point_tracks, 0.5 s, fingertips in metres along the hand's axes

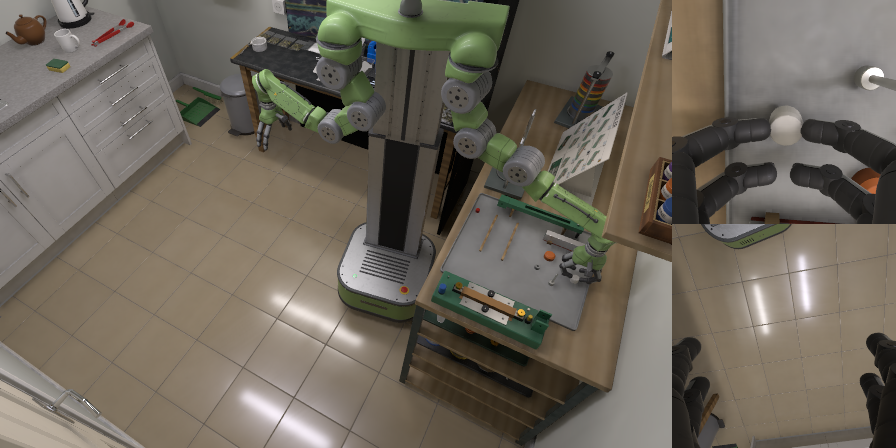R -252 -364 1818, 3 62 79, -61 64 -47, 126, tips 18 -74 147, 18 74 147, -18 74 147, -18 -74 147. L 814 174 1498, 3 62 78, -90 -32 29, 20, tips 19 19 131, 18 -17 131, -18 -13 129, -18 13 129. Base. Camera 1341, -4 -62 -79
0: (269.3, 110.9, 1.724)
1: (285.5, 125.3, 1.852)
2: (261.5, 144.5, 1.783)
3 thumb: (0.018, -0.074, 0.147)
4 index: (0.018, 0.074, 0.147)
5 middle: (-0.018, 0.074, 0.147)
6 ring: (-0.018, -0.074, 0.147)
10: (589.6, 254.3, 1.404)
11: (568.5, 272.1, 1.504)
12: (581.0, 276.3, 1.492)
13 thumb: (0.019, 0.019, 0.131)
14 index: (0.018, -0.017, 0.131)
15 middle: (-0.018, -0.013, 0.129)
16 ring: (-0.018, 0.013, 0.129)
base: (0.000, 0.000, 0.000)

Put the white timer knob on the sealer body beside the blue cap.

0: (269.3, 110.9, 1.724)
1: (285.5, 125.3, 1.853)
2: (261.5, 144.5, 1.784)
10: (597.1, 244.1, 1.359)
11: (577.2, 263.9, 1.457)
12: (585.3, 266.6, 1.450)
13 thumb: (0.019, 0.017, 0.130)
14 index: (0.018, -0.014, 0.130)
15 middle: (-0.018, -0.014, 0.130)
16 ring: (-0.018, 0.014, 0.130)
